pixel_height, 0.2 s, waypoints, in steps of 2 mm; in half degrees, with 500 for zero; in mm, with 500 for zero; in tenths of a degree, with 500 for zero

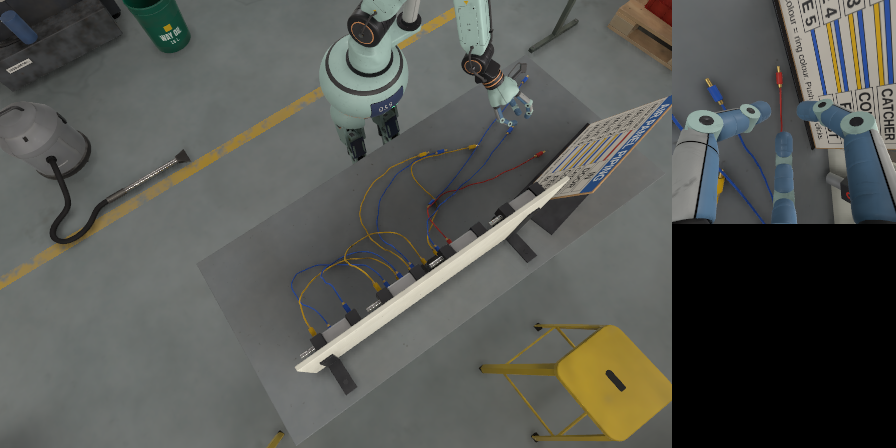R 491 1089 774, 64 70 -33, -9 -36 -93, 29, tips 0 -23 146, 19 11 147, -20 11 146. Base. Camera 2083, -8 93 36, 100 8 0

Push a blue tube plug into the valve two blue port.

R513122498499519500501t500500500i500500500m500500500 B500500500
